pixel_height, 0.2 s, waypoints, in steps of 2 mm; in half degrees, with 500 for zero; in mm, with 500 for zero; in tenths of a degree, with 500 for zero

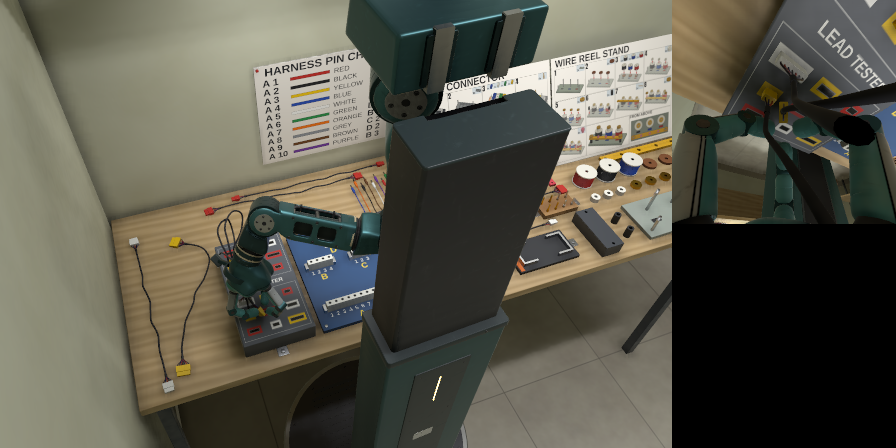R -136 1071 702, 21 97 -13, 88 -13 45, 22, tips 0 -19 136, 16 9 137, -17 10 136. Base. Camera 1924, 1 75 67, 100 -2 0

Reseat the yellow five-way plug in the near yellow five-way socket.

R262310424i500500499m500500500 B500500500
